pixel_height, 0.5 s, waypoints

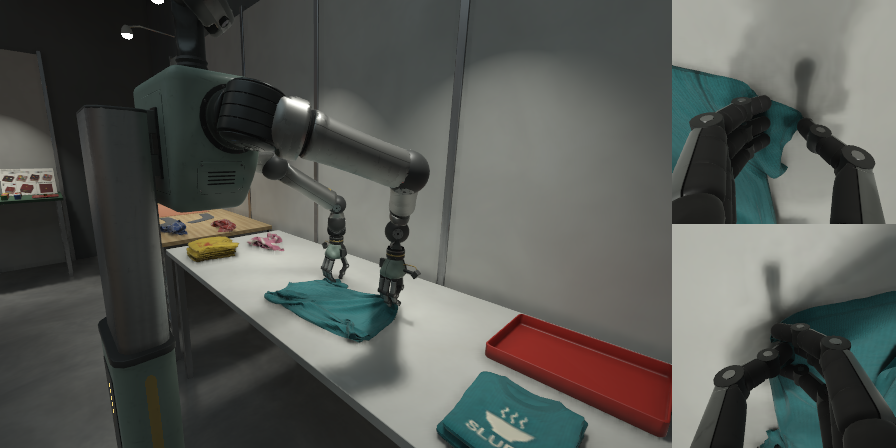R 193 474 985, -1 100 0, -72 -1 -70, 0, tips 0 -1 140, 23 -3 142, 0 15 148, -23 -3 142. L 7 511 1276, 0 100 0, 85 0 53, 28, tips 0 23 145, 23 -22 146, 0 -22 146, -23 -22 147. Base. Camera 533, 0 22 98, 100 -1 0

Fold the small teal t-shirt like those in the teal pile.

R392299059t500512493i500500499m500480492r500499499 L335277017500500500501t500500500i500500500m500501500r500500500 B500500500
